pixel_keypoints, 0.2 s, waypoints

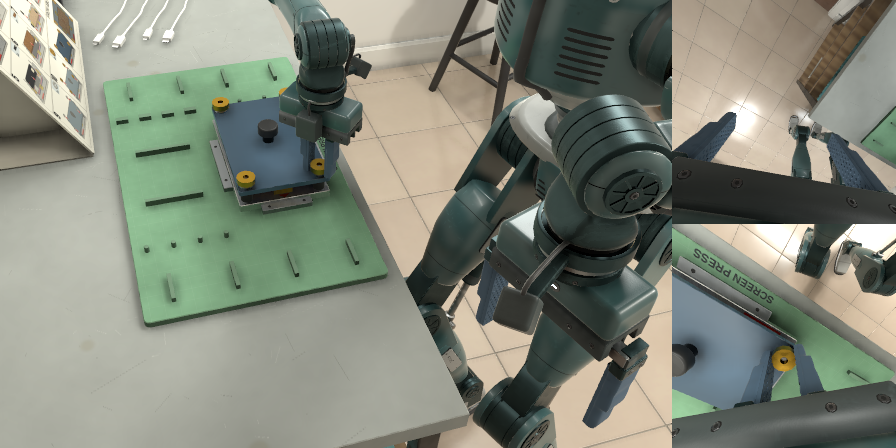R -25 -89 1205, -3 72 70, 88 35 -31, 25. L 166 107 648, -3 72 70, -58 -58 57, 110. Base. Camera 842, 3 -72 -70

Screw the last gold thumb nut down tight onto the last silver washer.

R484312499479405498486417500 L739544500 B500500500
